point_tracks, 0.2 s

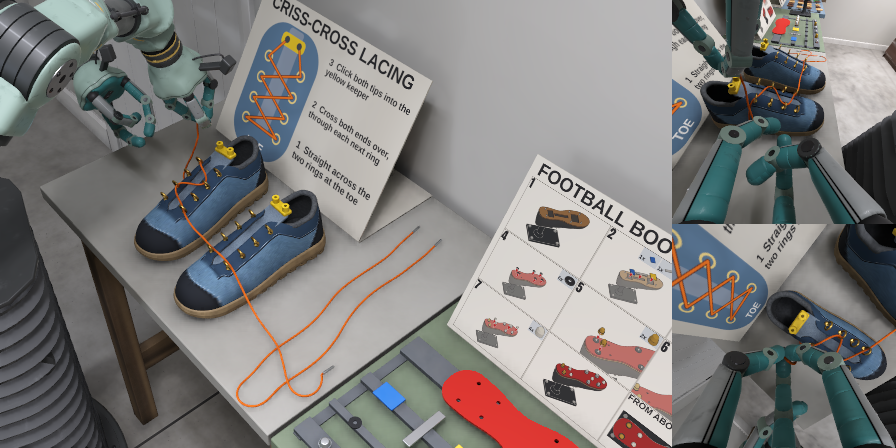R -222 -180 1369, 25 53 81, -59 75 -31, 0, tips 0 -7 145, 7 5 146, -6 3 144. L -333 -151 1389, 64 76 -11, -37 18 -91, 21, tips 0 -28 102, 12 -7 146, -12 -7 146. Base. Camera 1000, 0 -72 -70
0: (172.6, 66.3, 1.272)
1: (206.0, 111.1, 1.372)
2: (198.4, 119.6, 1.366)
3: (0.000, -0.007, 0.145)
4: (0.007, 0.005, 0.146)
5: (-0.006, 0.003, 0.144)
10: (95.8, 81.7, 1.402)
11: (131.7, 135.0, 1.370)
12: (145.9, 133.0, 1.408)
13: (0.000, -0.028, 0.102)
14: (0.012, -0.007, 0.146)
15: (-0.012, -0.007, 0.146)
base: (0.000, 0.000, 0.000)

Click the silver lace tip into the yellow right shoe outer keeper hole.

0: (181.2, 64.6, 1.278)
1: (210.9, 114.5, 1.374)
2: (201.6, 121.4, 1.368)
3: (0.000, 0.006, 0.137)
4: (-0.007, -0.006, 0.135)
5: (0.008, -0.003, 0.136)
10: (95.7, 81.7, 1.402)
11: (131.5, 135.1, 1.370)
12: (145.8, 133.1, 1.408)
13: (0.000, -0.028, 0.100)
14: (0.013, -0.007, 0.147)
